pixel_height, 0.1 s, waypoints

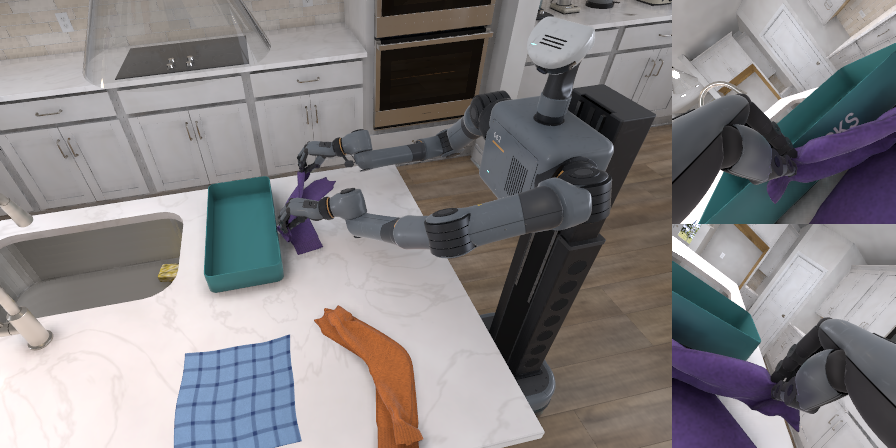R -151 819 1241, -55 83 7, -82 -56 11, 0, tips 16 39 124, 24 53 125, 6 52 124, -13 48 121. L -183 823 953, -55 83 6, 83 55 -11, 0, tips 16 -39 125, 24 -53 126, 6 -52 126, -13 -47 121. Base. Camera 899, -3 66 75, 100 5 0

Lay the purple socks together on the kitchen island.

R315175050500500500500t505534482i498480490m500490494r500500500 L302231046499500496500t506462481i498522490m500513493r500499500 B500500500
